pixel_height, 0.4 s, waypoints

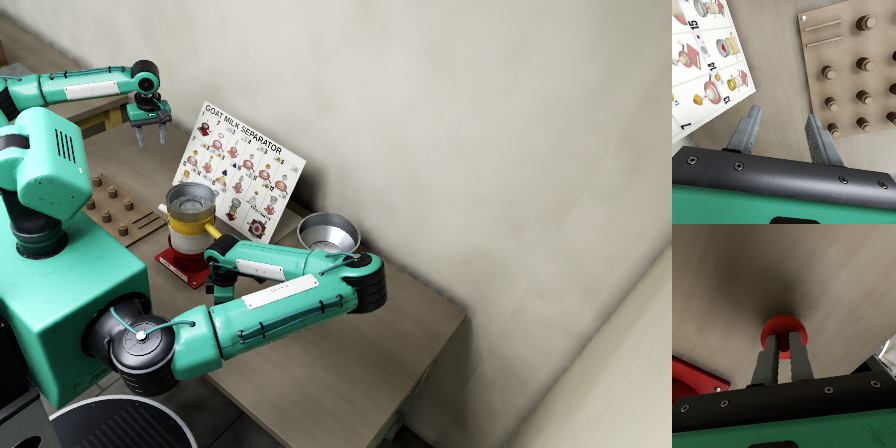R -122 1131 860, 1 100 0, 13 0 -99, 13. L -401 957 1308, 0 100 0, -87 0 -49, 50. Base. Camera 1171, 10 67 73, 99 -15 0

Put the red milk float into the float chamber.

R218259183500500499497 L151140214 B500500500
